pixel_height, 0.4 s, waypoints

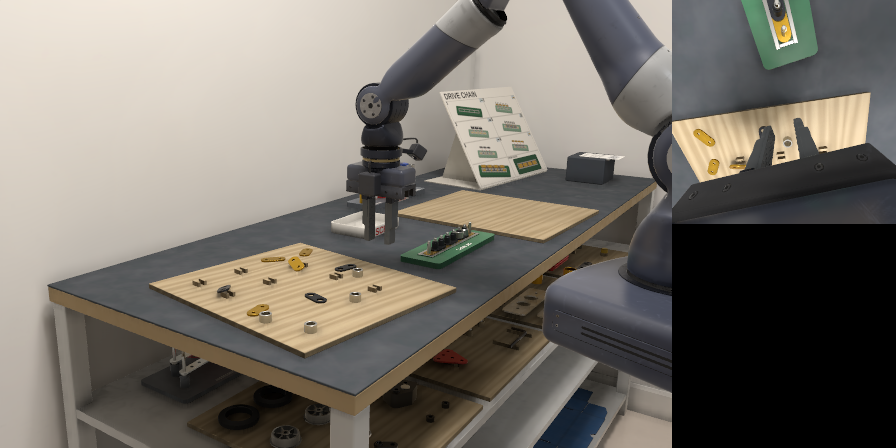R 77 309 1119, 0 100 1, 81 0 -59, 30. Base. Camera 381, 0 25 97, 100 -1 0

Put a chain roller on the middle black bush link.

R358251052499499500500 B500500500
